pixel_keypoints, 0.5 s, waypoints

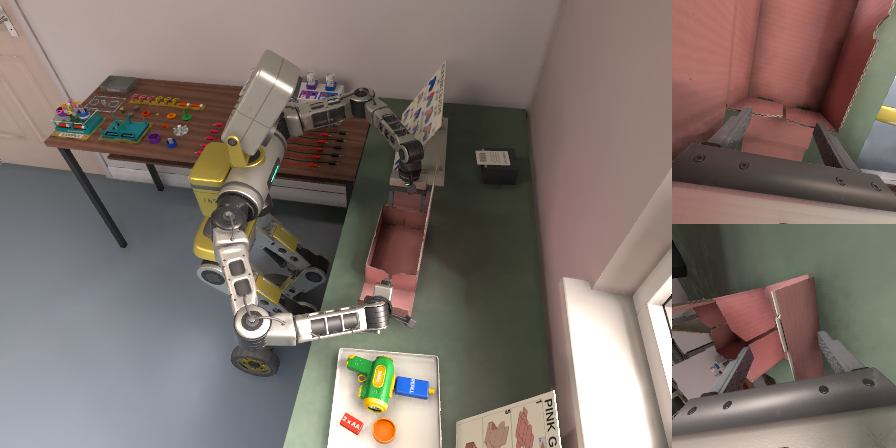R 140 211 1308, 22 -4 97, -15 99 7, 90. L 227 -57 1489, 3 74 67, -96 -16 21, 86. Base. Camera 1942, -5 -66 -75

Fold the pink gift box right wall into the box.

R543632510551586503546632512 L572435511552475511586483511 B500500500
